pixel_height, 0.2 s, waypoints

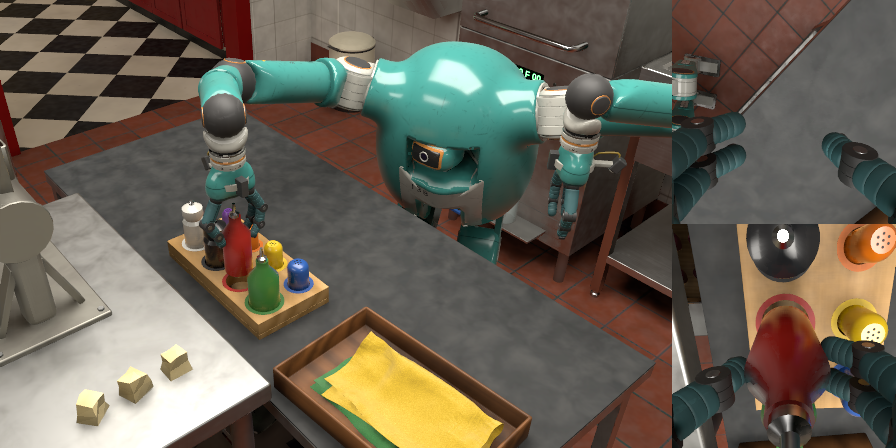R -178 754 1045, 0 100 0, 75 0 66, 44, tips 0 -30 145, 12 31 146, -12 31 146. L 401 718 1041, -1 100 -1, -16 -1 -99, 49, tips 0 34 145, 12 -33 146, -12 -33 146. Base. Camera 902, 0 57 82, 100 0 0

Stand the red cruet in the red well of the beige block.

R235238137500500500485t500521494i500483496m500483496 L560218185500500500501t500499500i500501500m500500500 B500500500
